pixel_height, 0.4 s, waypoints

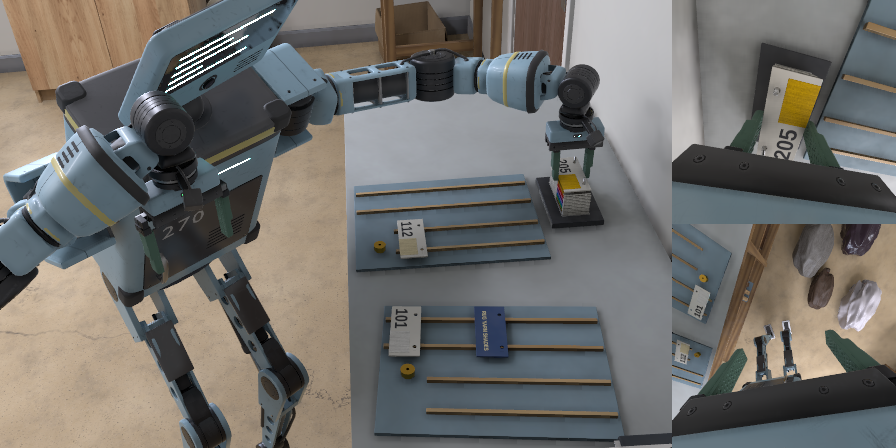R -279 725 951, 0 100 0, -77 0 -64, 110. L 421 1005 1483, 0 100 0, -100 0 -1, 56. Base. Camera 1088, -5 59 80, 100 9 0

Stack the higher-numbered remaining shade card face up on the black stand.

L569170087500500500510 B500500500
